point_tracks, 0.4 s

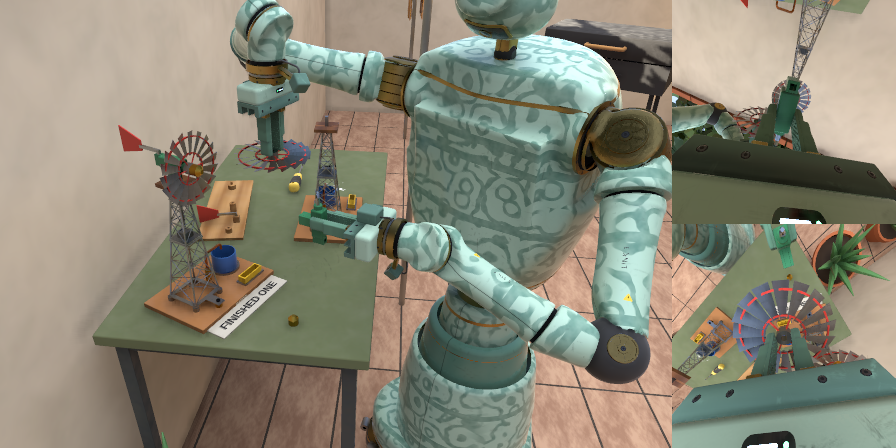R -115 -141 936, -1 85 52, -54 44 -72, 21. L -26 -7 915, -88 -22 43, -48 46 -75, 21. Base. Camera 729, 0 -86 -51
0: (267.0, 78.7, 0.873)
1: (278.2, 141.4, 0.950)
2: (263.9, 148.8, 0.921)
10: (382.8, 234.5, 0.864)
11: (314.5, 224.3, 0.899)
12: (326.2, 213.7, 0.930)
base: (0.000, 0.000, 0.000)

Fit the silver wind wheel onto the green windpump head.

0: (263.4, 87.1, 0.845)
1: (270.8, 153.3, 0.914)
2: (264.2, 157.2, 0.899)
10: (382.8, 234.3, 0.864)
11: (317.7, 221.3, 0.907)
12: (323.3, 216.2, 0.922)
